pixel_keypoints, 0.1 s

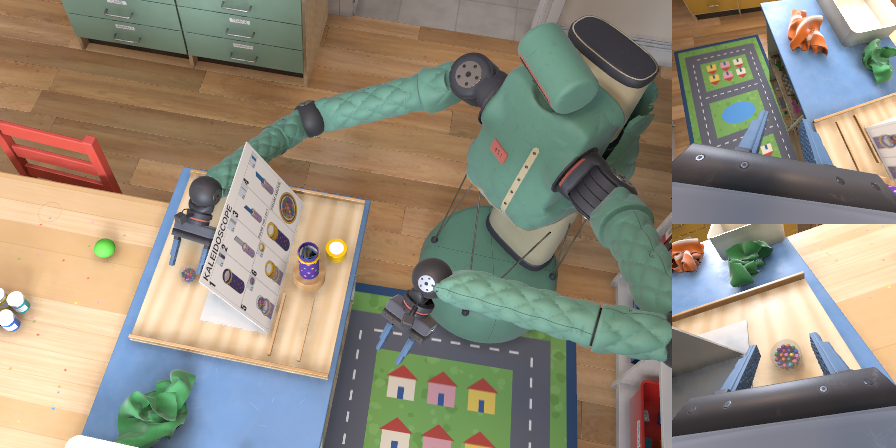R -409 113 1863, -27 96 9, -95 -28 14, 70. L 123 289 1541, -40 83 39, -76 -54 36, 44. Base. Camera 1744, 2 -50 -87

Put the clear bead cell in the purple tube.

R361500501 L576627500 B500500500
